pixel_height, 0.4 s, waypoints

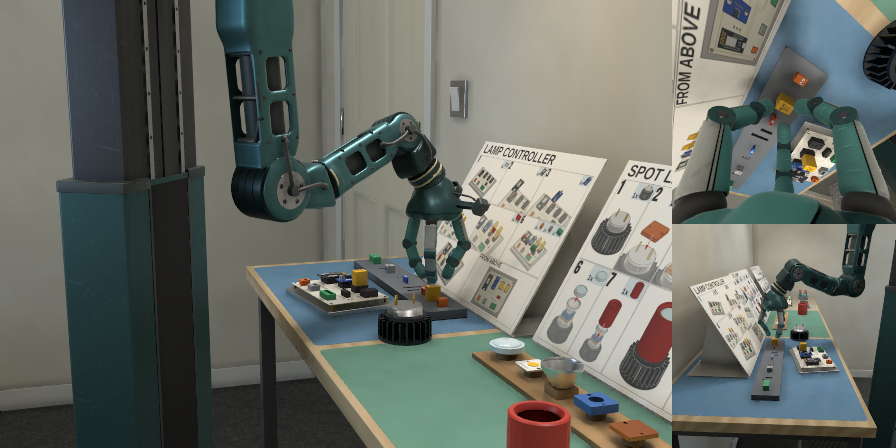R 162 312 1327, 0 100 0, -96 0 -27, 28, tips 0 -23 152, 19 11 152, -19 11 152. Base. Camera 378, 0 17 99, 100 1 0

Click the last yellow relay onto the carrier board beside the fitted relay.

R432282047500500500499i500500500m500500500 B500500500
